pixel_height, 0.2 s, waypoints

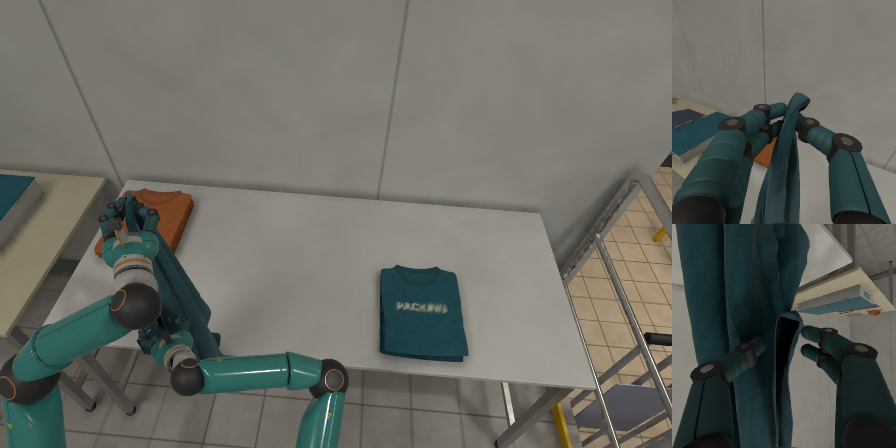R -396 984 530, -55 42 72, -79 1 -61, 38, tips 0 -28 145, 12 27 147, -12 27 146. L -375 613 577, -37 3 93, 93 0 37, 0, tips 0 13 145, 12 -5 146, -12 -3 148. Base. Camera 1332, 3 74 67, 100 -4 0

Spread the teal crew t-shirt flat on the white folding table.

R157322345500500500501t500500500i500500500m500500500 L126207720t500470483i500523486m500525485 B500500500
